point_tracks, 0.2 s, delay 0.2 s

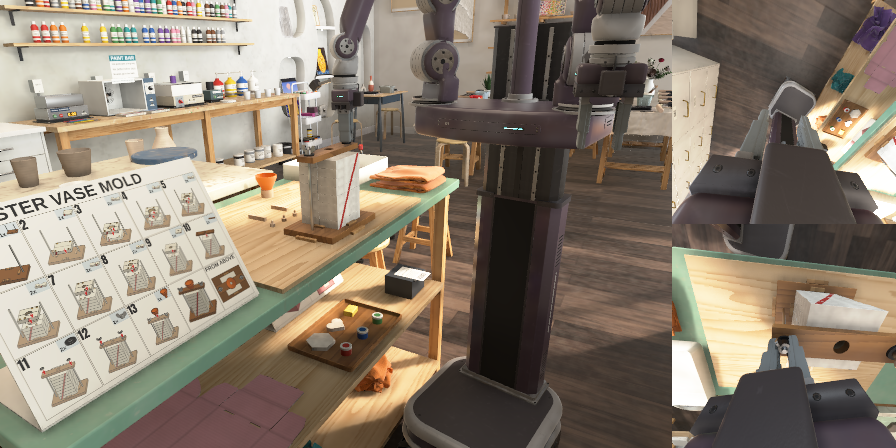R 28 -232 1266, 4 94 34, -28 33 -90, 16. L 438 -138 796, 3 94 35, -94 -10 34, 42. Base. Camera 1307, -3 -94 -34
0: (344.1, 88.5, 1.226)
1: (347.1, 134.3, 1.282)
2: (343.6, 136.5, 1.250)
10: (610.0, 64.3, 0.755)
11: (577.2, 139.5, 0.807)
12: (619.1, 140.8, 0.786)
base: (0.000, 0.000, 0.000)

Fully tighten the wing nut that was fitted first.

0: (343.8, 88.3, 1.225)
1: (350.0, 134.5, 1.275)
2: (340.3, 136.0, 1.258)
10: (610.2, 64.4, 0.754)
11: (577.2, 139.6, 0.806)
12: (619.1, 141.0, 0.785)
